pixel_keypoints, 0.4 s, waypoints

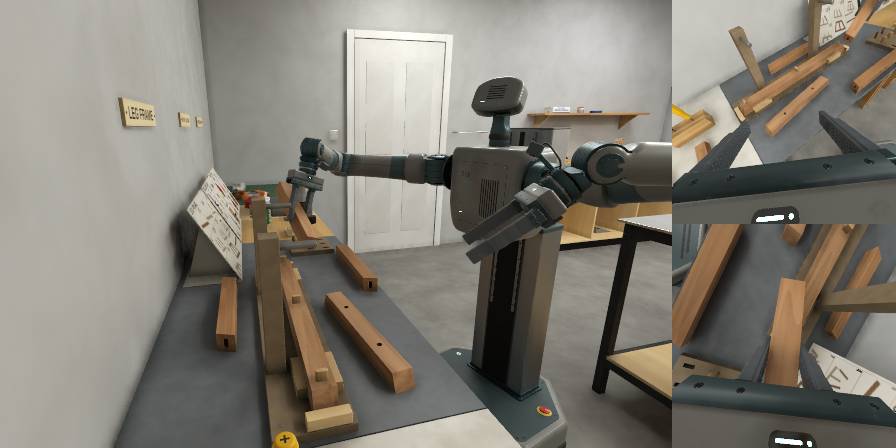R -137 -17 1287, -20 98 -2, -78 -17 -61, 47. L 272 43 723, -74 58 34, 28 -20 94, 128. Base. Camera 514, -1 -97 -26

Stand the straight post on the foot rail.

R491438403479489418471486407 L689477500 B500500500
